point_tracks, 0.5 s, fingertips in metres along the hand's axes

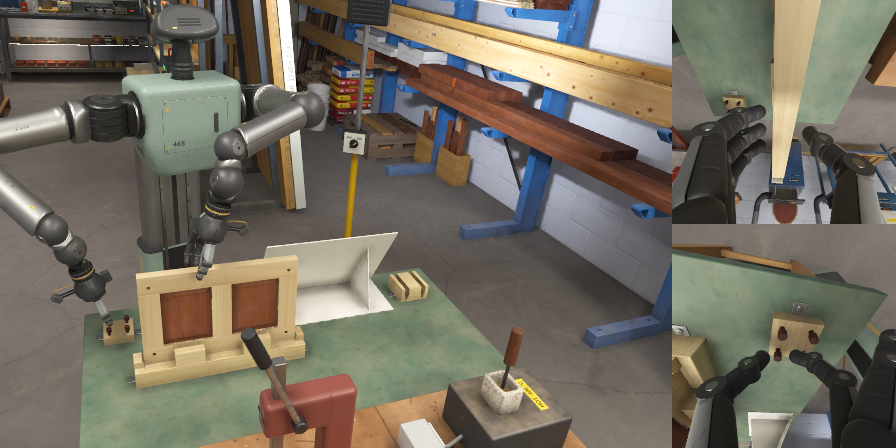R -636 254 1519, 15 81 57, -57 -40 72, 22, tips 0 -26 144, 23 101 130, 0 14 144, -23 101 131. L -338 105 1354, -36 88 31, 36 44 -82, 42, tips 0 31 145, 23 -29 147, 0 -29 147, -23 -28 147. Base. Camera 1033, 7 -89 -44
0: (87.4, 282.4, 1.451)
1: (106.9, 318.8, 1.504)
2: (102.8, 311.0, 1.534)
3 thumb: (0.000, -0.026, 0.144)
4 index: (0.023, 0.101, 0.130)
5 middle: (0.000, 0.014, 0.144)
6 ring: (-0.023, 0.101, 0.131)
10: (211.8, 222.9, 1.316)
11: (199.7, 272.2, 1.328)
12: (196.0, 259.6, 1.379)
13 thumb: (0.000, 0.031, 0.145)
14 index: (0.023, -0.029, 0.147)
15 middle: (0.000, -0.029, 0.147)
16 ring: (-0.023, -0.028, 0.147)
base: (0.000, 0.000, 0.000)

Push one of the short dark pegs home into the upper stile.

0: (87.5, 282.3, 1.451)
1: (107.3, 319.5, 1.501)
2: (102.5, 310.4, 1.536)
3 thumb: (0.000, -0.025, 0.144)
4 index: (0.023, 0.103, 0.129)
5 middle: (0.000, 0.022, 0.147)
6 ring: (-0.023, 0.103, 0.130)
10: (212.2, 229.8, 1.325)
11: (199.0, 275.0, 1.351)
12: (197.4, 269.6, 1.373)
13 thumb: (0.000, 0.016, 0.145)
14 index: (0.023, -0.015, 0.147)
15 middle: (0.000, -0.016, 0.147)
16 ring: (-0.023, -0.015, 0.147)
